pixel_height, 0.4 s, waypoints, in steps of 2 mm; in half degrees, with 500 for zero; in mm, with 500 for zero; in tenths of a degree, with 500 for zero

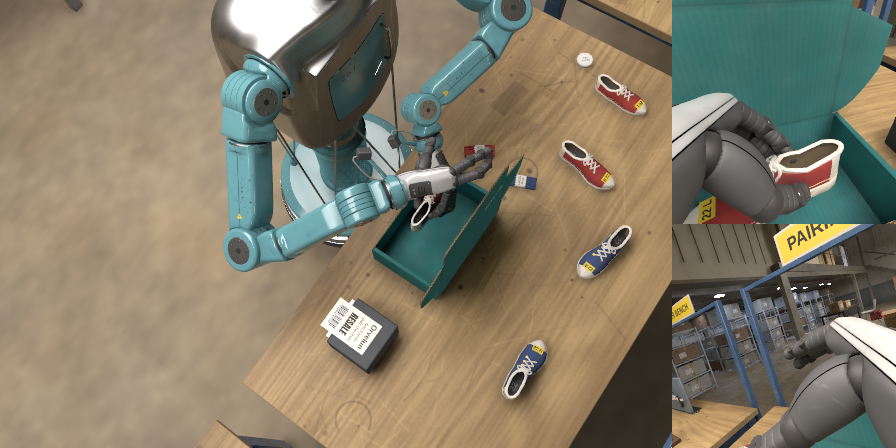R 86 1222 548, 53 35 77, 84 -34 -42, 96, tips 15 -12 123, 21 106 124, 4 106 125. L 26 1467 516, -38 76 -52, -81 0 59, 22, tips 15 -28 123, 21 -64 125, 4 -65 124. Base. Camera 2398, -11 94 31, 99 12 0

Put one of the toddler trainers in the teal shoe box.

R457147588 L427212437500500500485t503480494i499515495m500506498 B500500500
